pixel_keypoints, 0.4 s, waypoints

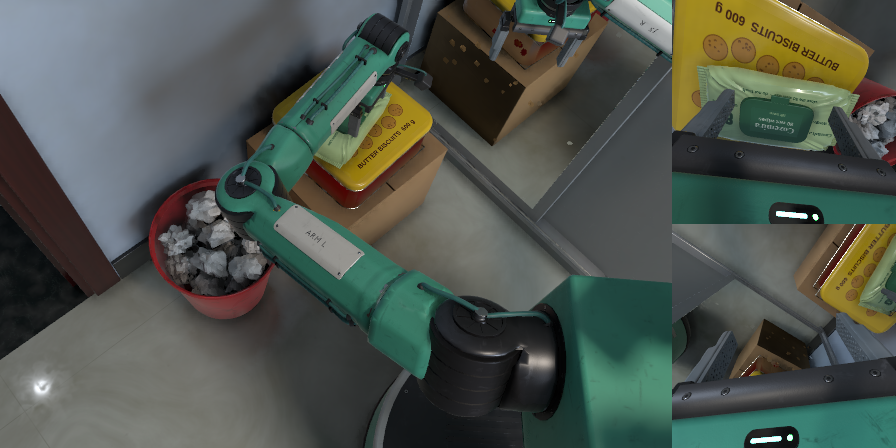R 335 -294 1081, -8 43 90, -100 -8 -5, 110. L 63 -229 1260, -8 43 90, -50 76 -41, 104. Camera 1518, 9 -43 -90

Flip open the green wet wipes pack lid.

R717170500 L537288524515372524542313521
